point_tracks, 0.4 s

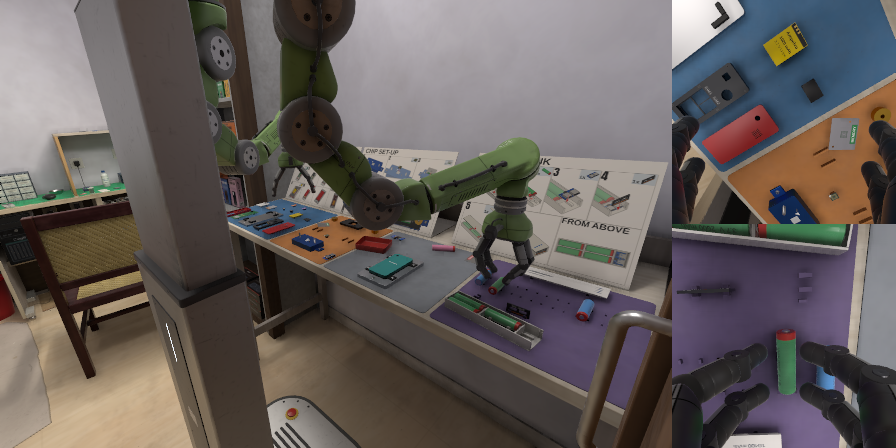R 373 112 705, 5 94 34, -67 -22 71, 24, tips 18 -20 147, 18 20 147, -18 20 147, -18 -20 147. L -162 -128 1187, 5 94 34, 99 -10 12, 126, tips 18 74 147, 18 -74 147, -18 -74 147, -18 74 147. Base. Camera 409, -6 -94 -34
0: (506.3, 222.4, 0.664)
1: (509.5, 275.3, 0.689)
2: (489.2, 268.9, 0.720)
3: (0.018, -0.020, 0.147)
4: (0.018, 0.020, 0.147)
5: (-0.018, 0.020, 0.147)
6: (-0.018, -0.020, 0.147)
10: (289.4, 157.9, 1.146)
11: (311.7, 187.9, 1.196)
12: (273.4, 191.3, 1.177)
13: (0.018, 0.074, 0.147)
14: (0.018, -0.074, 0.147)
15: (-0.018, -0.074, 0.147)
16: (-0.018, 0.074, 0.147)
base: (0.000, 0.000, 0.000)

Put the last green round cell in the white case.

0: (504.4, 231.8, 0.677)
1: (507.8, 283.3, 0.702)
2: (487.8, 276.6, 0.734)
10: (289.4, 157.9, 1.146)
11: (311.7, 187.9, 1.196)
12: (273.4, 191.3, 1.178)
